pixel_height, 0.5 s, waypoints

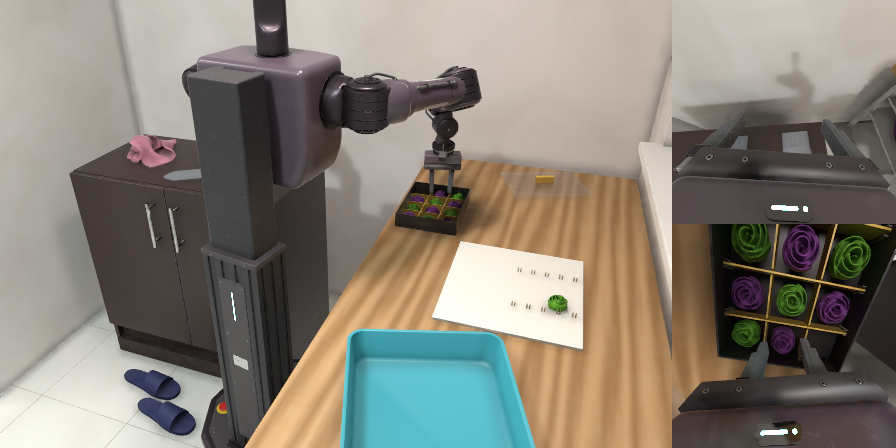R 318 765 1620, 0 100 0, -99 0 11, 45. L -176 576 1886, 22 66 72, 88 18 -44, 110. Base. Camera 809, -1 48 88, 100 2 0

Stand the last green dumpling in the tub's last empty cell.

R442178079500499500509 L288107234 B500500500
